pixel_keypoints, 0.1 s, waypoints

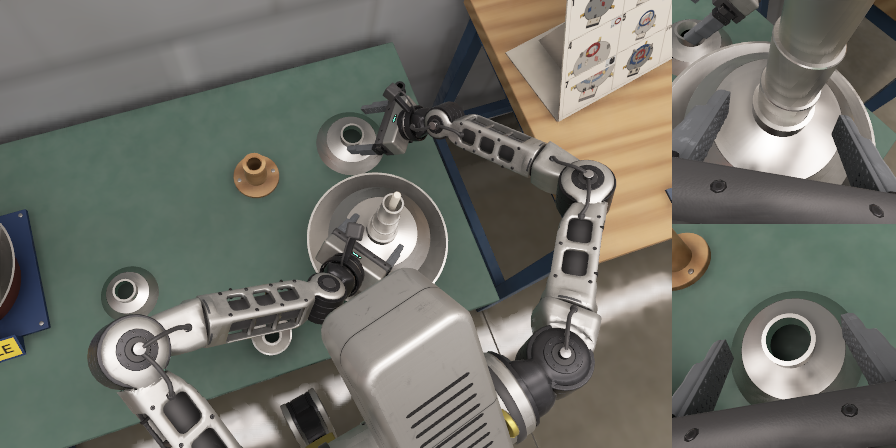R 53 -201 1259, -73 -3 68, 31 -90 30, 90. L 70 21 1053, 43 -43 79, 81 57 -13, 85. Base. Camera 1937, 5 -30 -95

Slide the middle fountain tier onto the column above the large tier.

R560356523508395522523331522 L477600457534571461484520462 B500500500
